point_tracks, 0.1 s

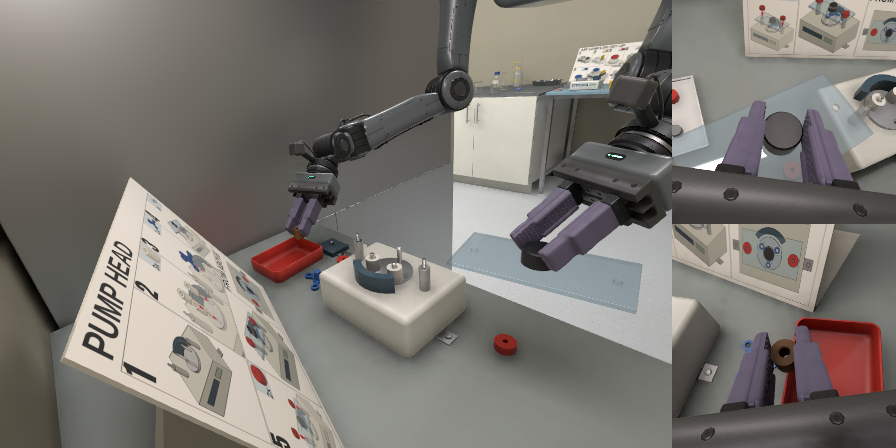R -76 7 704, -32 85 -42, -87 -10 48, 21. L 214 22 368, -73 68 11, -21 -37 90, 33. Base. Camera 1199, -12 -90 -41
0: (317.7, 179.0, 0.755)
1: (305.7, 227.5, 0.694)
2: (288.7, 225.5, 0.714)
10: (632.5, 164.5, 0.355)
11: (521.4, 234.2, 0.392)
12: (558.7, 255.9, 0.344)
base: (0.000, 0.000, 0.000)

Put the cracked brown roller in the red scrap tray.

0: (310.2, 186.0, 0.780)
1: (293.5, 233.4, 0.724)
2: (281.1, 231.1, 0.742)
10: (633.4, 164.2, 0.354)
11: (524.7, 235.7, 0.387)
12: (556.0, 253.8, 0.347)
